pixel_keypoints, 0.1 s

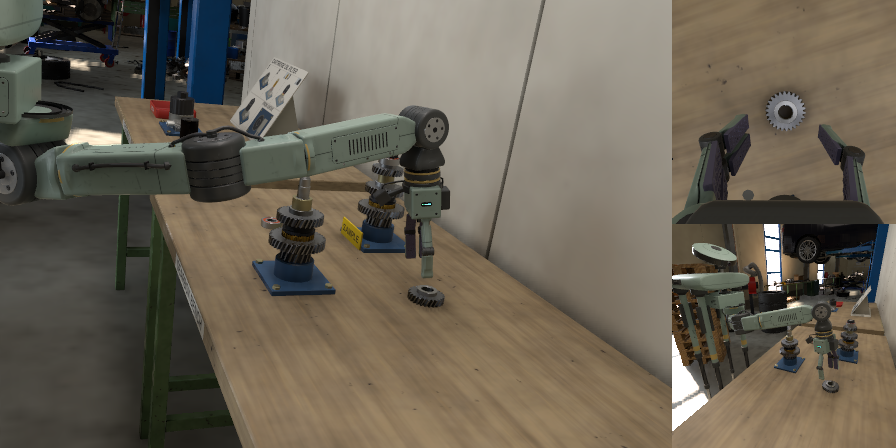R 157 67 1244, 4 95 32, 6 32 -95, 86. Base. Camera 496, 14 -94 -30

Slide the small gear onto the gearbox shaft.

R589471503586549502596581502 B500500500
